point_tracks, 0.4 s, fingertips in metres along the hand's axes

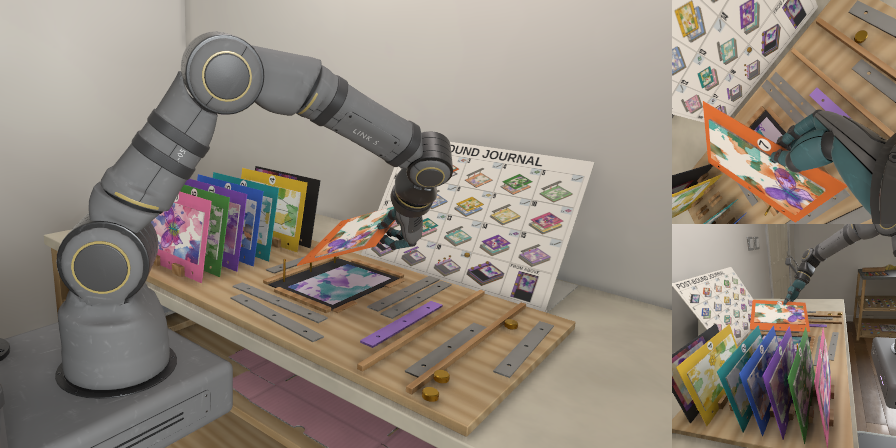R 84 9 987, -57 8 82, 46 86 23, 0, tips 13 35 104, 18 43 105, 3 43 105. Base. Camera 1254, 5 -96 -28
0: (431.0, 222.0, 0.889)
1: (380.1, 223.0, 0.985)
2: (385.2, 232.7, 0.989)
3 thumb: (0.013, 0.035, 0.104)
4 index: (0.018, 0.043, 0.105)
5 middle: (0.003, 0.043, 0.105)
base: (0.000, 0.000, 0.000)

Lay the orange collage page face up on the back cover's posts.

0: (424.2, 274.7, 0.867)
1: (386.2, 259.0, 0.976)
2: (387.8, 270.2, 0.978)
3 thumb: (0.018, 0.067, 0.085)
4 index: (0.016, 0.024, 0.093)
5 middle: (0.004, 0.031, 0.098)
